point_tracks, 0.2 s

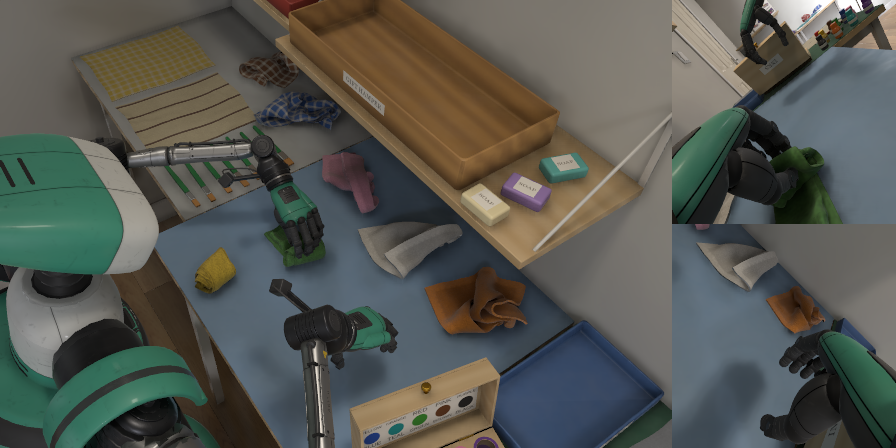R 35 214 1099, 0 66 75, 75 -49 44, 60, tips 15 9 124, 21 84 125, 4 84 125, -13 85 121, -27 87 109. L -79 54 1357, 19 87 44, -46 -32 83, 11, tips 15 -35 123, 21 -61 125, 4 -62 125, -13 -57 121, -28 -59 109. Base. Camera 1092, 1 -67 -75
0: (357.9, 309.0, 1.010)
1: (338.2, 362.4, 1.082)
2: (372.8, 335.3, 1.117)
3: (0.015, 0.009, 0.124)
4: (0.021, 0.084, 0.125)
5: (0.004, 0.084, 0.125)
6: (-0.013, 0.085, 0.121)
7: (-0.027, 0.087, 0.109)
10: (284.3, 197.6, 1.304)
11: (294.3, 245.9, 1.370)
12: (300.3, 251.0, 1.344)
13: (0.015, -0.035, 0.123)
14: (0.021, -0.061, 0.125)
15: (0.004, -0.062, 0.125)
16: (-0.013, -0.057, 0.121)
17: (-0.028, -0.059, 0.109)
base: (0.000, 0.000, 0.000)

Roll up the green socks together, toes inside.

0: (357.9, 308.9, 1.010)
1: (338.2, 362.3, 1.082)
2: (372.7, 335.3, 1.117)
5: (0.004, 0.085, 0.125)
10: (280.3, 196.0, 1.320)
11: (295.3, 247.1, 1.369)
12: (299.0, 249.3, 1.352)
13: (0.016, -0.038, 0.122)
14: (0.021, -0.058, 0.124)
15: (0.004, -0.061, 0.125)
16: (-0.013, -0.057, 0.122)
